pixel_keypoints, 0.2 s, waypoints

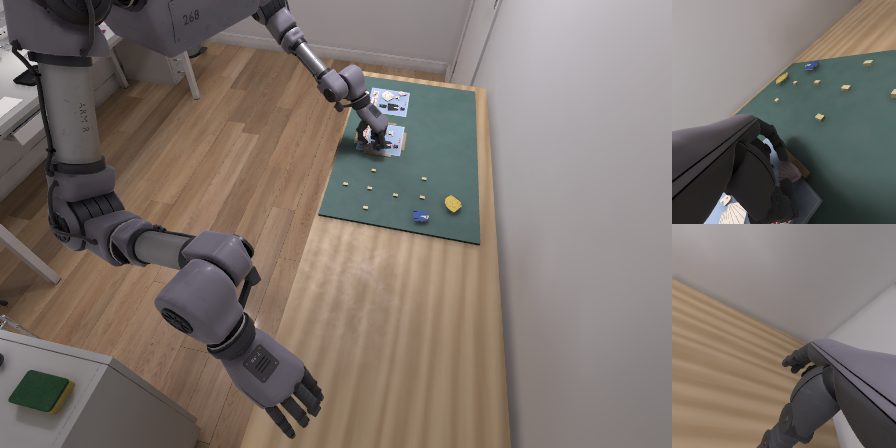R -82 247 583, -3 61 79, 84 44 -31, 96, tips 15 -12 123, 26 105 124, 5 106 125, -16 106 122, -40 102 103. L 117 -258 1230, -4 66 75, -86 -40 31, 12, tips 15 -26 109, 22 -63 110, 5 -43 67, -11 -40 60, -27 -38 54. Base. Camera 1654, 3 -61 -79

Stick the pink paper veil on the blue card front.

R440694500t500500500 L540330494532377493538379497t501496499i500503498m500500497r500499498l500499498 B500500500
